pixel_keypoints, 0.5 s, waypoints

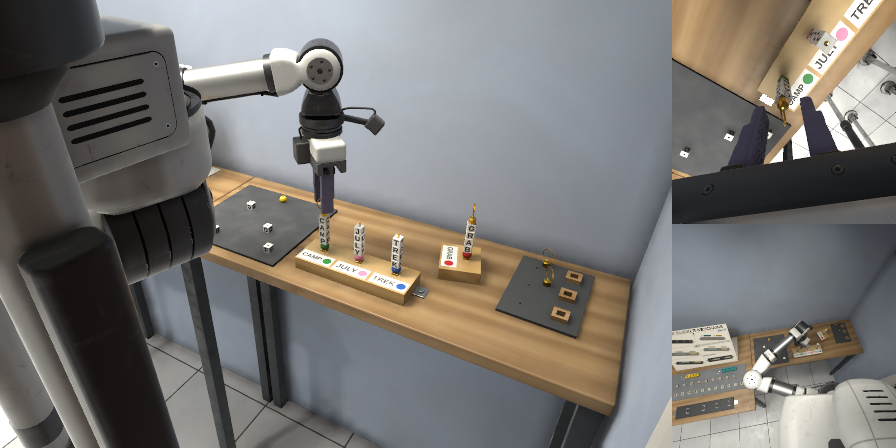R -21 -40 830, 1 86 52, 28 50 -82, 33. Base. Camera 1323, -1 -85 -52

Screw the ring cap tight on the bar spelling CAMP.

R485363502472461482502466520
